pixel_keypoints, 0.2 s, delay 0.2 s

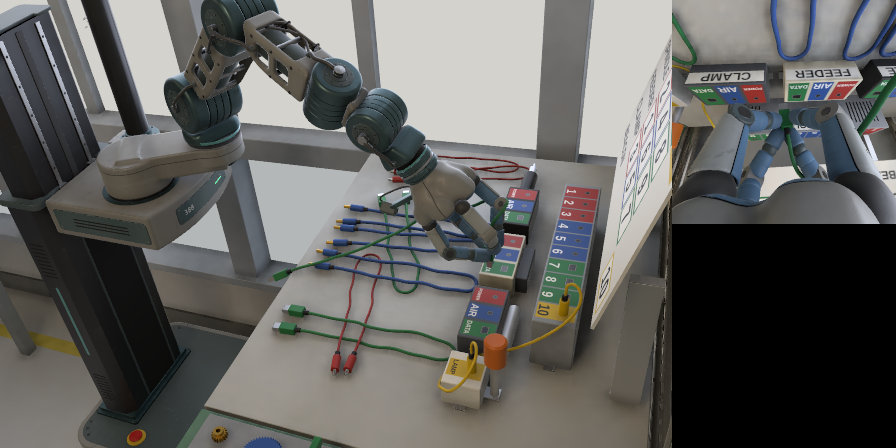R 234 33 1043, 68 68 27, 71 -70 1, 8, tips 0 -16 155, 22 0 158, 0 11 153, -10 0 153. Base. Camera 1634, -12 -80 -59

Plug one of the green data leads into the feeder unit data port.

R612448520656534519665521519t500515492i469500481m500482488r518500488 B500500500
